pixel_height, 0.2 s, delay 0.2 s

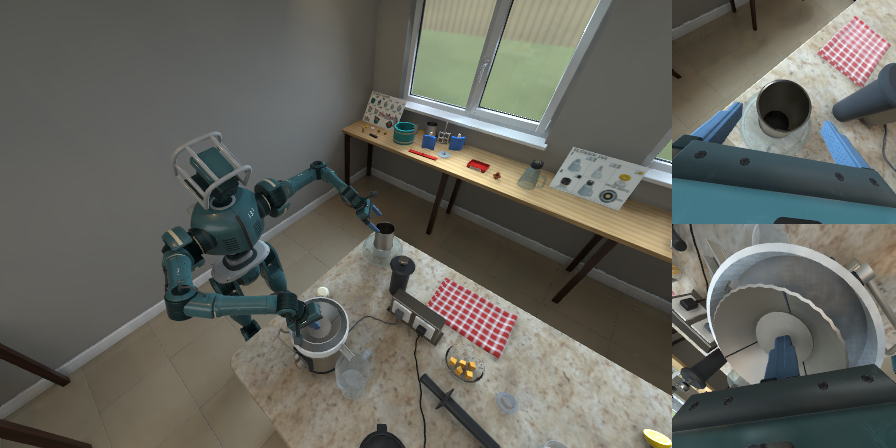R -94 947 468, 35 93 13, -89 37 -25, 0. L 180 943 991, 67 74 -12, -19 0 -98, 110. Base. Camera 1161, -2 69 72, 100 3 0

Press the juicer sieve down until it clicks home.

R305321266505500489522 L377221219500500500500 B500500500
